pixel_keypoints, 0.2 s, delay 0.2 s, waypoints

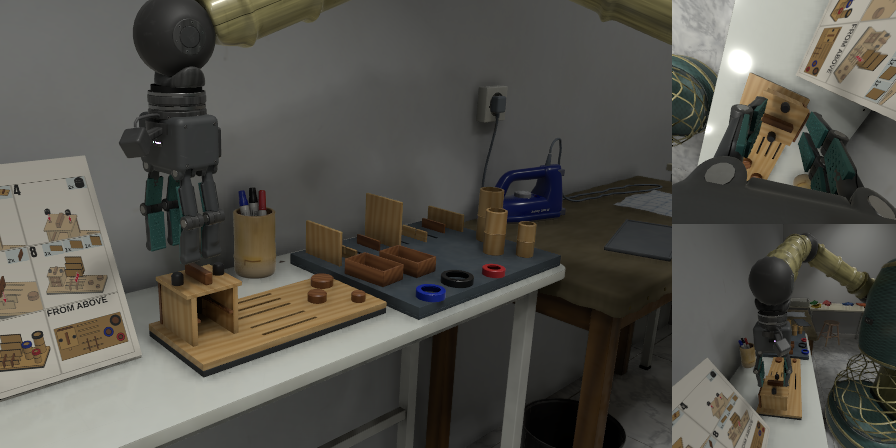R -180 18 785, -3 96 28, -74 -21 63, 54. Camera 377, 2 -96 -28

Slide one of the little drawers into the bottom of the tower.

R378370546403522556358508533
